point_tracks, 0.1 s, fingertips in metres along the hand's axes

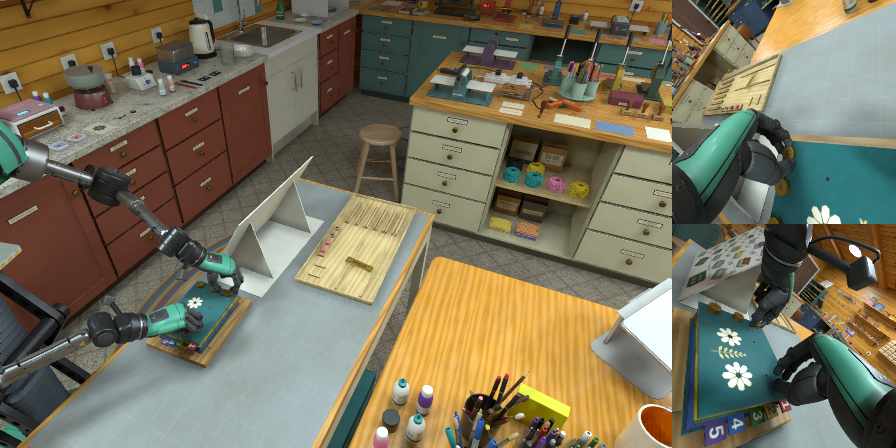R -368 268 1109, 35 58 73, 76 -64 14, 2, tips 15 39 124, 23 56 126, 6 56 126, -10 40 66, -21 39 60. L -306 189 1217, -1 78 63, -97 15 -20, 12, tips 16 -34 124, 24 -62 125, 7 -60 124, -10 -40 62, -21 -39 57. Base. Camera 977, 1 -79 -61
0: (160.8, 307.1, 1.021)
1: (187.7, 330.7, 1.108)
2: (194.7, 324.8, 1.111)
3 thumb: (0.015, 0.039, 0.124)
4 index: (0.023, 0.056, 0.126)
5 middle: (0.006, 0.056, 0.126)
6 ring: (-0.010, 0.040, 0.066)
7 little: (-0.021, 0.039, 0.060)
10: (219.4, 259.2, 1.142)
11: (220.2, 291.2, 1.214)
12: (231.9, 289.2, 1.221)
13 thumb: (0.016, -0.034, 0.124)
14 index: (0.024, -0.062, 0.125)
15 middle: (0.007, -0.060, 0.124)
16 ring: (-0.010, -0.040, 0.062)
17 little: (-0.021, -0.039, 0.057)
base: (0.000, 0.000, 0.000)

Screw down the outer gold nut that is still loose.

0: (161.8, 309.4, 1.026)
1: (185.9, 334.9, 1.110)
2: (197.3, 325.5, 1.116)
3 thumb: (0.014, 0.025, 0.126)
4 index: (0.023, 0.055, 0.125)
5 middle: (0.006, 0.055, 0.126)
6 ring: (-0.010, 0.041, 0.066)
10: (220.6, 259.3, 1.143)
11: (223.6, 290.1, 1.219)
12: (230.6, 290.7, 1.217)
13 thumb: (0.017, -0.056, 0.116)
14 index: (0.023, -0.053, 0.122)
15 middle: (0.006, -0.051, 0.120)
16 ring: (-0.010, -0.040, 0.060)
17 little: (-0.020, -0.039, 0.055)
